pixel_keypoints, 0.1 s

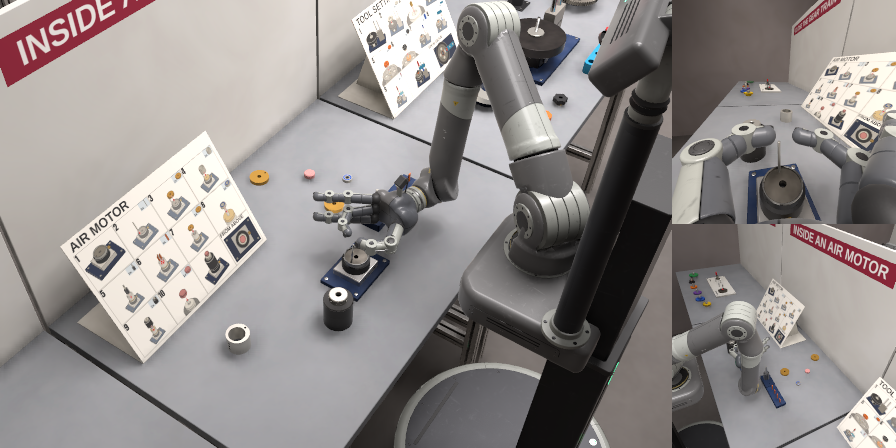R 33 33 1633, -75 45 -48, -66 -54 52, 19, tips 0 -22 158, 30 124 157, 0 20 160, -30 123 158. Base. Camera 1311, 1 -70 -71

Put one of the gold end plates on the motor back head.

R554476493521524493507507496t500500500i500500500m500500500r500501499 B500500500
